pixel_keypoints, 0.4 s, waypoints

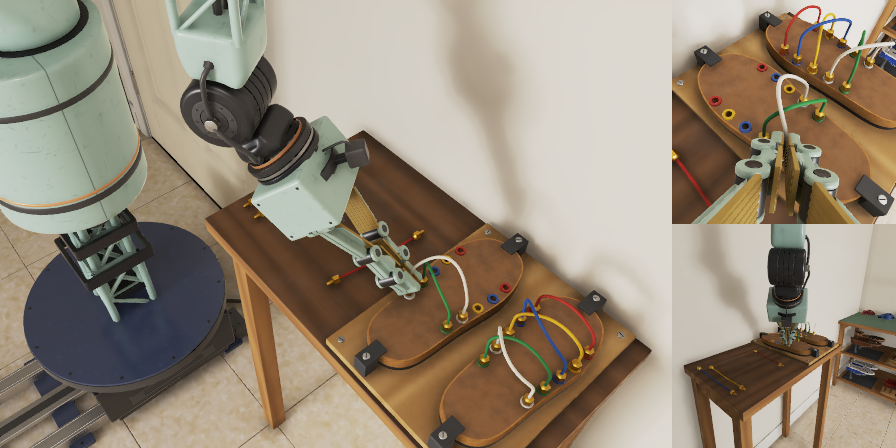R 90 72 847, 61 63 48, -25 73 -64, 3. Base. Camera 760, 0 -66 -75

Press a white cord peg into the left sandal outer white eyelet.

R515509515569582512566597516 B500500500
